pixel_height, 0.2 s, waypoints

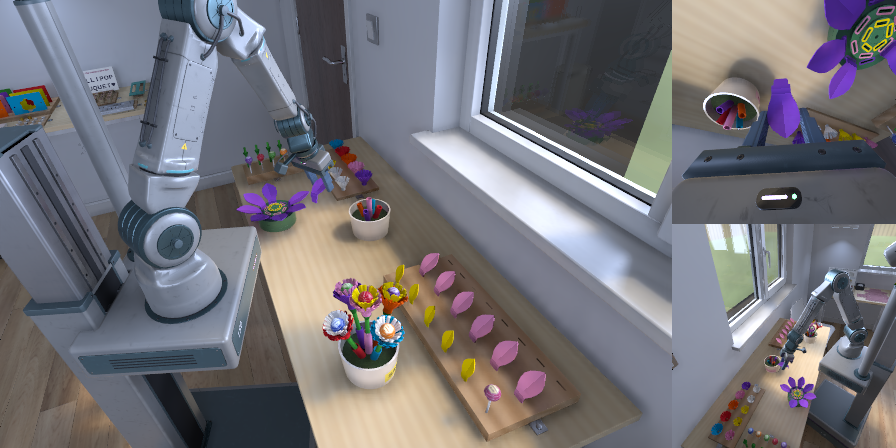R -89 582 988, 21 94 25, -77 0 64, 44. Base. Camera 704, -5 59 81, 100 9 0

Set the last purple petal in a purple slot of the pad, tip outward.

R293174107500480501499 B500500500
